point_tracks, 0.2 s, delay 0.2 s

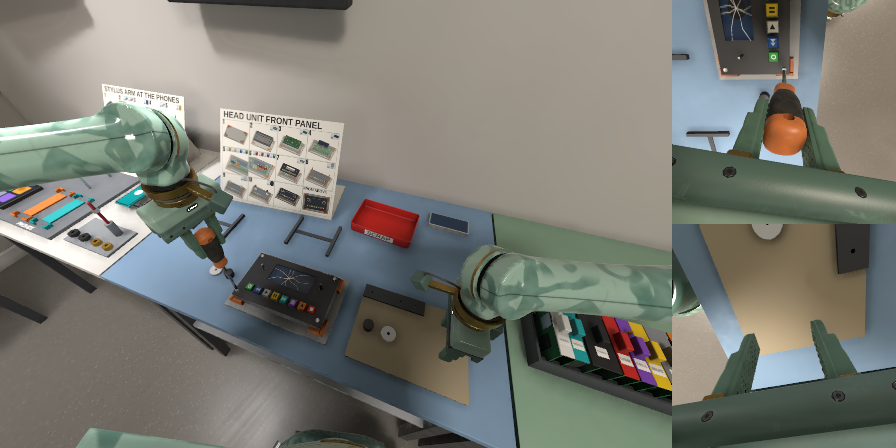R 209 216 453, 0 70 72, 35 -67 65, 52. L -238 39 452, 1 69 72, -56 60 -57, 31. Base. Camera 573, 0 -69 -72
0: (471.8, 309.9, 0.367)
1: (445.2, 357.7, 0.429)
2: (446.9, 320.0, 0.476)
10: (178.0, 194.0, 0.365)
11: (196.5, 252.6, 0.438)
12: (219.8, 235.0, 0.467)
base: (0.000, 0.000, 0.000)

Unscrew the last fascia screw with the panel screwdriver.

0: (472.2, 310.1, 0.367)
1: (445.4, 357.8, 0.429)
2: (447.1, 320.1, 0.476)
10: (177.4, 177.4, 0.357)
11: (202.6, 232.2, 0.442)
12: (214.0, 230.4, 0.445)
